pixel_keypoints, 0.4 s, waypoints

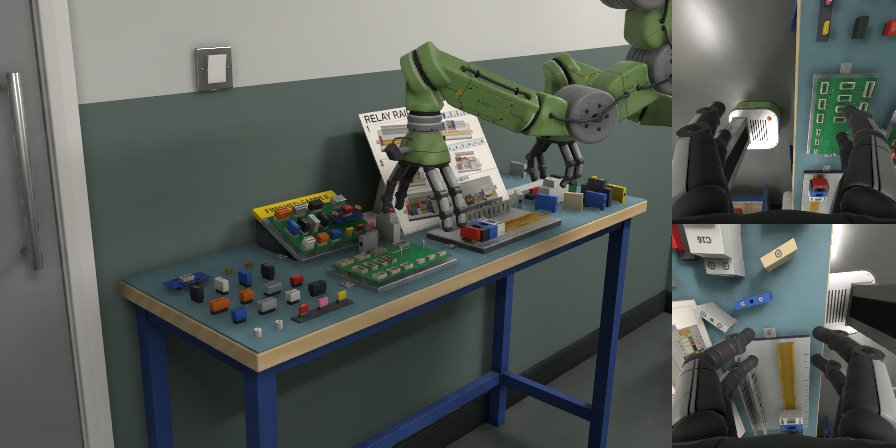R 528 -112 1868, 1 96 30, 65 22 -73, 64, tips 18 -40 147, 18 40 147, -18 41 147, -18 -41 147. L 153 -19 1365, 1 96 29, -65 -22 72, 126, tips 18 74 147, 18 -74 147, -18 -74 147, -18 74 147. Base. Camera 545, -1 -96 -29

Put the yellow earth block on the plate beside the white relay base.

R758346555739411552767419553t500500500i500500500m500501500r500500500 L586384500 B500500500
